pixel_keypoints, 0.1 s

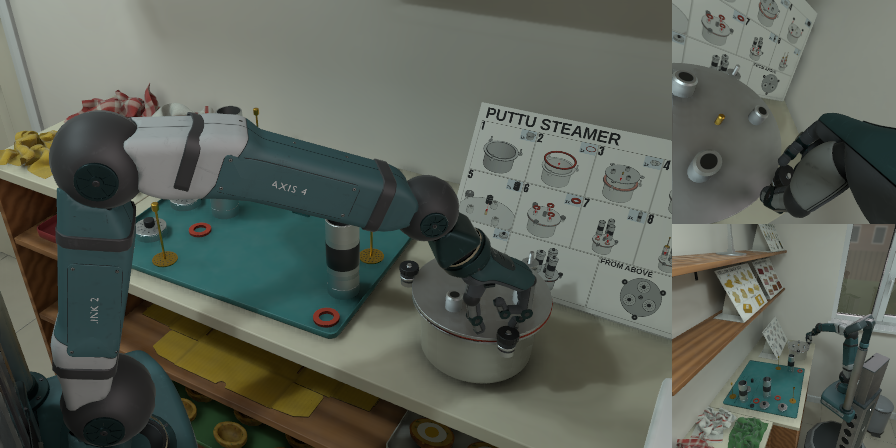R 216 134 953, 2 83 55, 99 -11 12, 18, tips 16 24 124, 15 71 126, 7 43 74. Base. Camera 781, -2 -83 -56

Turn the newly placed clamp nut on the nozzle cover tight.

R675549487650659488681654488t499498500i500500500m500500500 B500500500
